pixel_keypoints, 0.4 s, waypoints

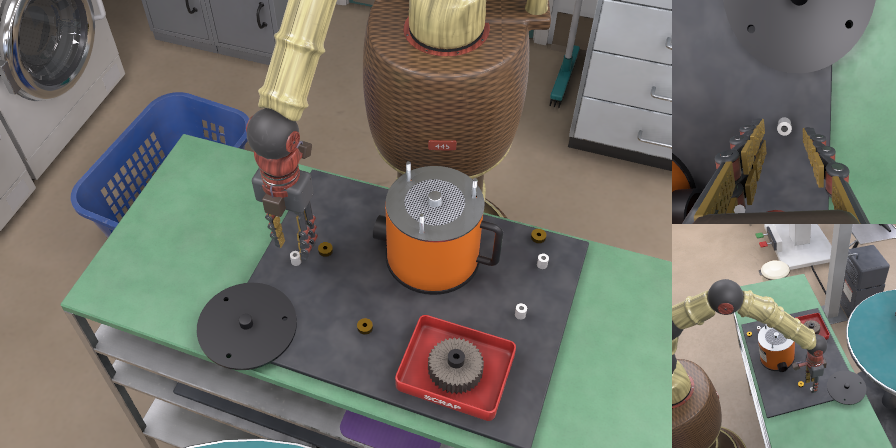R -79 31 1513, 7 63 77, -92 -26 30, 44. Base. Camera 2124, -7 -63 -78

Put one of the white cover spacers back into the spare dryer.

R449462503472533503441519503 B500500500
